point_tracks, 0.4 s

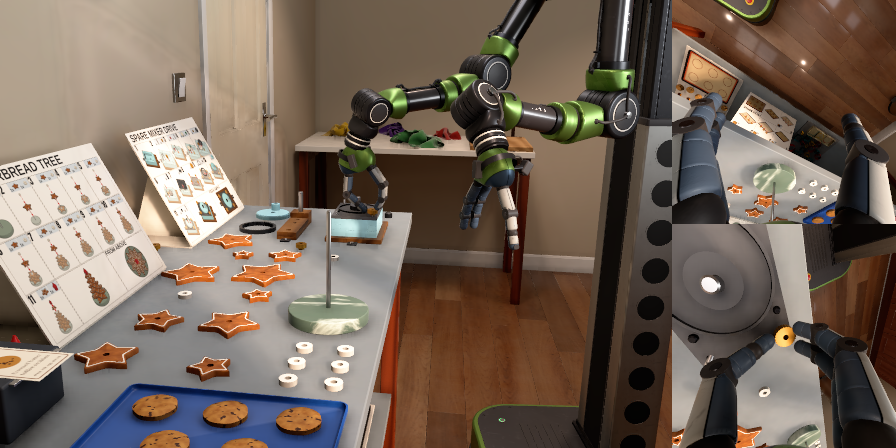R 84 -46 1642, 29 94 14, 91 -23 -36, 20, tips 0 -19 145, 12 18 147, -12 18 146. L 285 13 1249, -1 97 25, 35 24 -91, 126, tips 0 75 145, 12 -74 147, -12 -74 147. Base. Camera 1302, 1 -97 -25
0: (355.1, 156.7, 1.625)
1: (361.9, 206.0, 1.649)
2: (377.1, 202.1, 1.635)
3: (0.000, -0.019, 0.145)
4: (0.012, 0.018, 0.147)
5: (-0.012, 0.018, 0.146)
10: (493.2, 165.6, 1.219)
11: (512.1, 240.1, 1.183)
12: (468.1, 220.7, 1.315)
13: (0.000, 0.075, 0.145)
14: (0.012, -0.074, 0.147)
15: (-0.012, -0.074, 0.147)
base: (0.000, 0.000, 0.000)

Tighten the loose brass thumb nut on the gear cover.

0: (355.6, 158.0, 1.600)
1: (361.3, 207.2, 1.635)
2: (376.2, 201.4, 1.643)
3: (0.000, -0.018, 0.145)
10: (493.2, 165.7, 1.219)
11: (512.1, 240.2, 1.182)
12: (468.1, 220.8, 1.315)
